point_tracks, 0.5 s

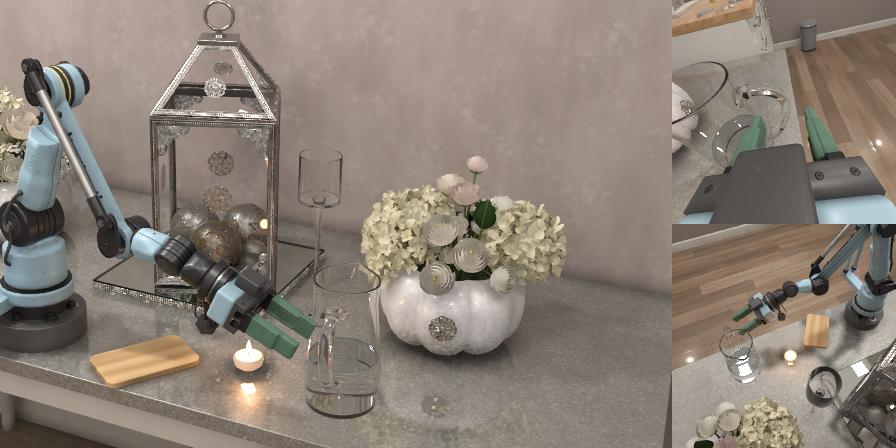R -55 161 1332, 83 54 -14, -37 34 -87, 53. Camera 806, 5 -93 -38
0: (227.5, 289.6, 1.349)
1: (306.2, 324.8, 1.363)
2: (285.4, 347.5, 1.300)

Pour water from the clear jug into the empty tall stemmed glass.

0: (254.8, 307.5, 1.343)
1: (333.5, 342.7, 1.357)
2: (314.0, 366.3, 1.294)
